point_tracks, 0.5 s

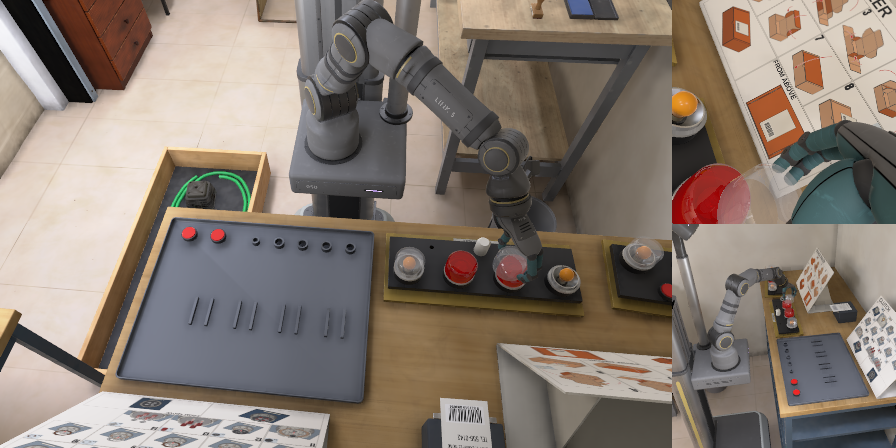R 323 66 818, 2 55 84, 41 76 -51, 52, tips 12 5 105, 20 69 105, 5 70 105. Base. Camera 1735, -3 -55 -83
0: (536.4, 223.0, 0.718)
1: (501.3, 243.8, 0.837)
2: (525.4, 275.4, 0.800)
3: (0.012, 0.005, 0.105)
4: (0.020, 0.069, 0.105)
5: (0.005, 0.070, 0.105)
base: (0.000, 0.000, 0.000)

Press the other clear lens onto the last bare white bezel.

0: (608.7, 228.1, 0.726)
1: (566.3, 251.9, 0.840)
2: (588.7, 276.1, 0.812)
3: (0.014, 0.019, 0.104)
4: (0.019, 0.063, 0.104)
5: (0.005, 0.063, 0.104)
